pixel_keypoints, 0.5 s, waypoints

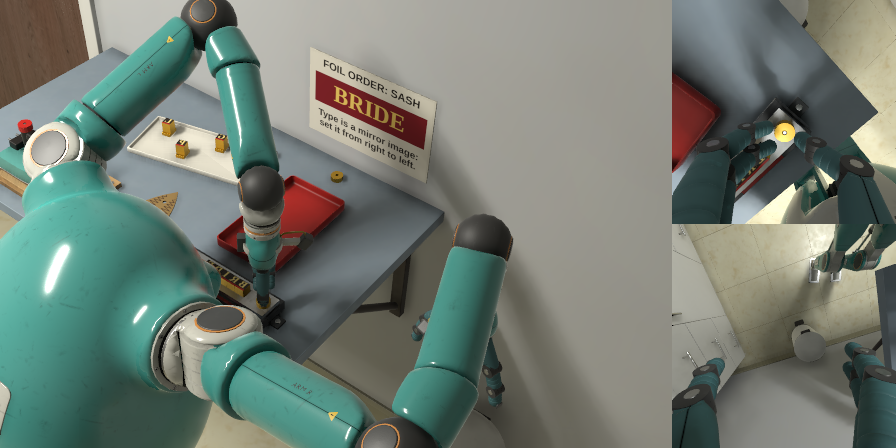R 172 194 1242, -3 73 68, -61 -56 57, 126, tips 0 -75 146, 12 74 147, -12 74 147. L -126 116 1540, -4 73 68, 4 68 -73, 20, tips 0 20 146, 12 -20 147, -12 -15 147. Base. Camera 1207, 3 -73 -68

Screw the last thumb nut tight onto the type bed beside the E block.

R632619500657754500586654500 L447464538456552535438524537t500508500i500492500m500489500 B500500500
